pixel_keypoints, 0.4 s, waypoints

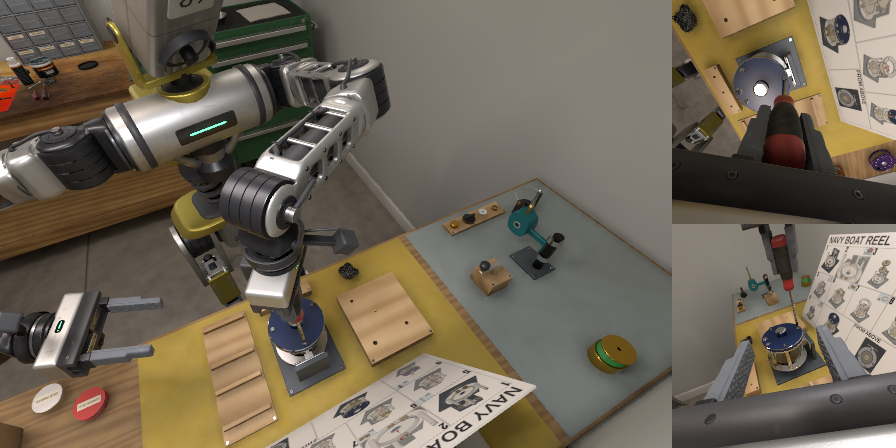R -283 155 489, 98 -4 21, 17 73 -66, 66. L -66 117 480, 5 66 75, -14 75 -65, 29. Base. Camera 692, -5 -66 -75

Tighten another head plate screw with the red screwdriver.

R222664500 L439546495459623519450611474 B500500500
